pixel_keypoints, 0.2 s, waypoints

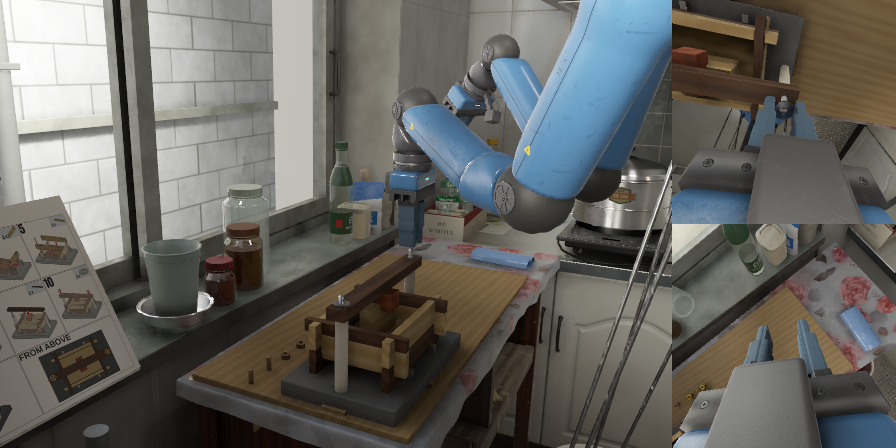R 253 -207 1402, -35 61 71, 84 -13 52, 32. L 132 24 1092, -1 97 24, 48 -21 85, 22. Base. Camera 496, 1 -97 -24

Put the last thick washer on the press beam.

R636303500 L576423501576521493571525510 B500500500
